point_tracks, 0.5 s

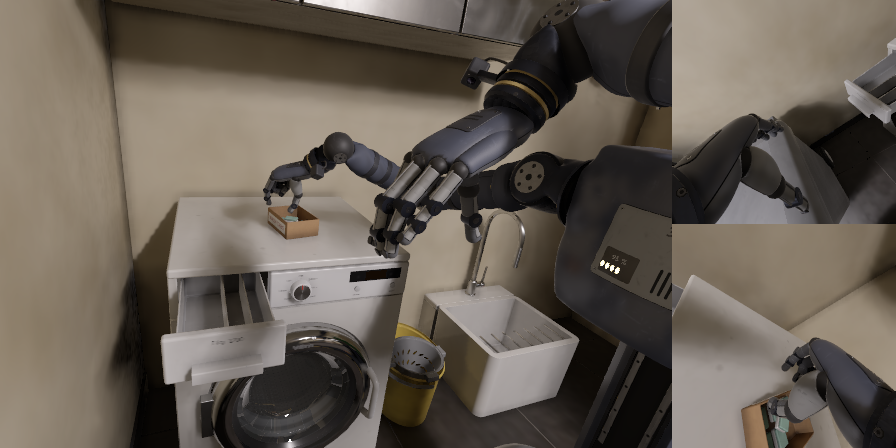R -146 -51 929, -26 79 56, -94 -34 3, 28, tips 15 17 124, 15 76 126, 7 43 74, -10 40 66, -21 39 59. L 98 11 375, -9 94 34, 94 -3 35, 96, tips 15 12 123, 21 -106 124, 4 -106 125, -13 -107 122, -28 -104 102. Camera 1230, 9 -94 -34
0: (287.5, 163.0, 0.862)
1: (287.5, 206.6, 0.929)
2: (270.4, 200.5, 0.930)
3: (0.015, 0.017, 0.124)
4: (0.015, 0.076, 0.126)
5: (0.007, 0.043, 0.074)
6: (-0.010, 0.040, 0.066)
7: (-0.021, 0.039, 0.059)
10: (451.1, 115.6, 0.335)
11: (472.0, 231.7, 0.395)
12: (378.7, 236.3, 0.355)
13: (0.015, 0.012, 0.123)
14: (0.021, -0.106, 0.124)
15: (0.004, -0.106, 0.125)
16: (-0.013, -0.107, 0.122)
17: (-0.028, -0.104, 0.102)

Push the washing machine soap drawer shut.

0: (264.8, 188.0, 0.725)
1: (263.8, 233.7, 0.800)
2: (244.2, 225.0, 0.799)
5: (0.007, 0.044, 0.074)
10: (450.7, 115.7, 0.335)
11: (471.6, 231.7, 0.395)
12: (378.3, 236.4, 0.355)
